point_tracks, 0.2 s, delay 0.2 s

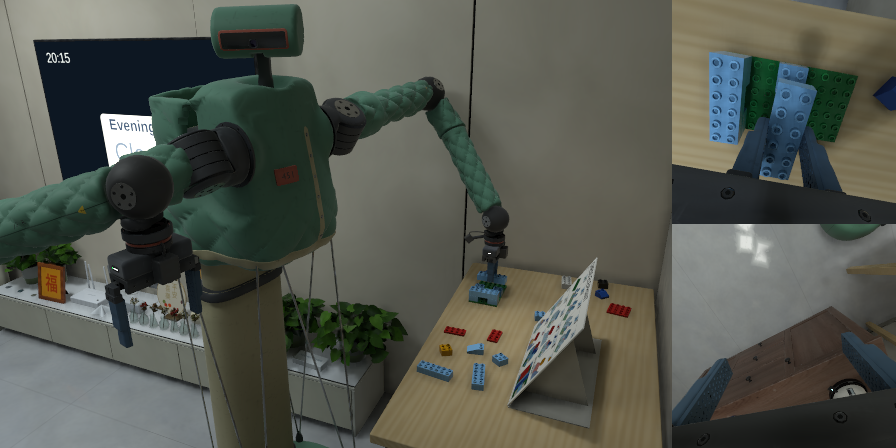R -260 144 868, 4 93 36, 65 -29 70, 110. L 537 178 2000, 4 93 36, 50 -33 80, 30. Base. Camera 970, -4 -93 -35
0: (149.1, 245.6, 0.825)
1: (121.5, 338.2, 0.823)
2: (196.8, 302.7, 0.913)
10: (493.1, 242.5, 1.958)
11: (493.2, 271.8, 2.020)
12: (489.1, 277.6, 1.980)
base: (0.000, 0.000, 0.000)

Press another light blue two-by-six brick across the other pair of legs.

0: (149.9, 245.3, 0.825)
1: (122.3, 338.0, 0.822)
2: (197.6, 302.4, 0.913)
10: (490.2, 247.3, 1.969)
11: (489.6, 276.8, 2.028)
12: (486.8, 281.7, 1.995)
base: (0.000, 0.000, 0.001)
